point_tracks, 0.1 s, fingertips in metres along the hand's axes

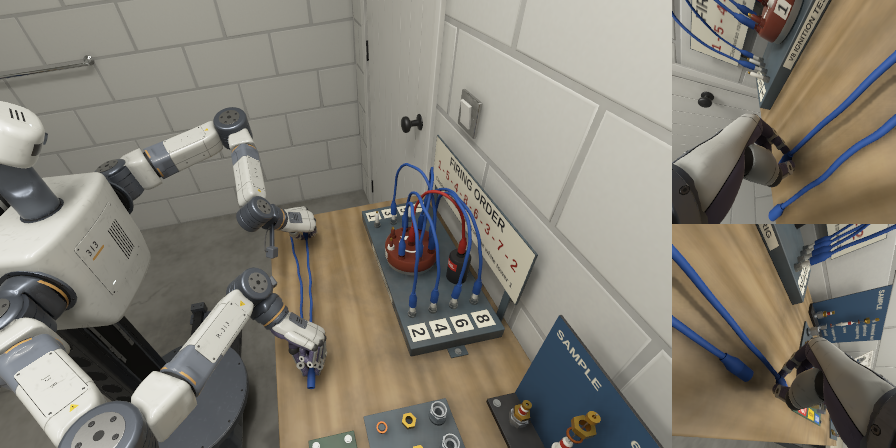R -54 311 753, 8 98 19, 100 -7 -5, 2, tips 15 35 124, 16 60 126, 7 44 63, -10 41 56, -22 41 51. L -91 36 1064, 4 38 93, -97 25 -6, 2, tips 15 -35 124, 16 -59 125, 6 -44 63, -10 -41 57, -22 -41 51. Base. Camera 1580, -10 -74 -67
0: (304.4, 316.4, 0.731)
1: (304.8, 368.8, 0.754)
2: (315.1, 368.2, 0.753)
3 thumb: (0.015, 0.035, 0.124)
4 index: (0.016, 0.060, 0.126)
5 middle: (0.007, 0.044, 0.063)
6 ring: (-0.010, 0.041, 0.056)
7 little: (-0.022, 0.041, 0.051)
10: (299.8, 219.7, 0.953)
11: (301.3, 236.0, 1.063)
12: (308.5, 234.2, 1.065)
13 thumb: (0.015, -0.035, 0.124)
14 index: (0.016, -0.059, 0.125)
15 middle: (0.006, -0.044, 0.063)
16 ring: (-0.010, -0.041, 0.057)
17 little: (-0.022, -0.041, 0.051)
base: (0.000, 0.000, 0.000)

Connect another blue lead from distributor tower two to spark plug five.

0: (299.5, 312.6, 0.695)
1: (303.1, 361.8, 0.736)
2: (312.6, 361.0, 0.735)
3 thumb: (0.017, 0.049, 0.119)
4 index: (0.018, 0.044, 0.120)
5 middle: (0.007, 0.045, 0.062)
6 ring: (-0.011, 0.043, 0.055)
7 little: (-0.022, 0.042, 0.051)
10: (293.8, 208.1, 0.947)
11: (300.4, 230.7, 1.049)
12: (306.9, 228.7, 1.050)
13 thumb: (0.017, -0.049, 0.119)
14 index: (0.018, -0.046, 0.120)
15 middle: (0.006, -0.045, 0.063)
16 ring: (-0.011, -0.043, 0.056)
17 little: (-0.021, -0.042, 0.051)
